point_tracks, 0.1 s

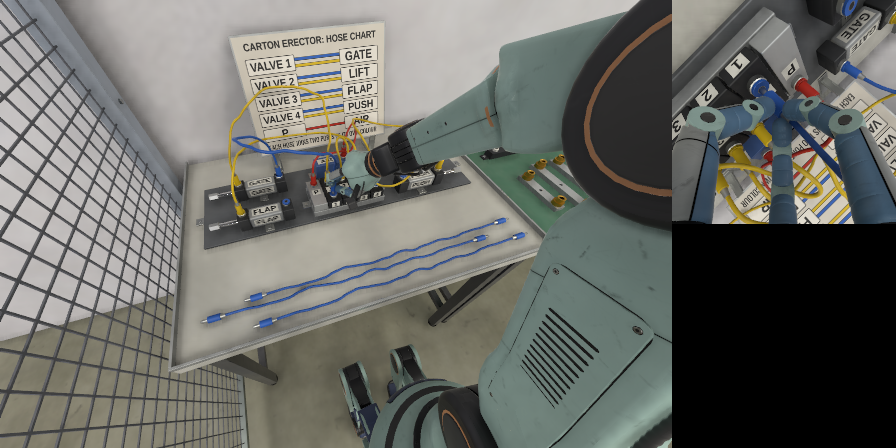R 0 -110 637, -54 10 83, -50 -84 -23, 9, tips 0 -18 147, 9 2 145, -10 3 145. Base. Head -17 53. Camera 553, 0 -60 -80
0: (364.7, 167.6, 0.537)
1: (337.7, 185.8, 0.640)
2: (332.2, 176.2, 0.634)
3: (0.000, -0.018, 0.147)
4: (0.009, 0.002, 0.145)
5: (-0.010, 0.003, 0.145)
base: (0.000, 0.000, 0.000)
head: (-0.297, 0.923)

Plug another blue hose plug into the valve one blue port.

0: (365.2, 170.2, 0.542)
1: (337.2, 186.3, 0.643)
2: (333.4, 179.6, 0.639)
4: (-0.002, 0.002, 0.140)
5: (0.001, 0.001, 0.140)
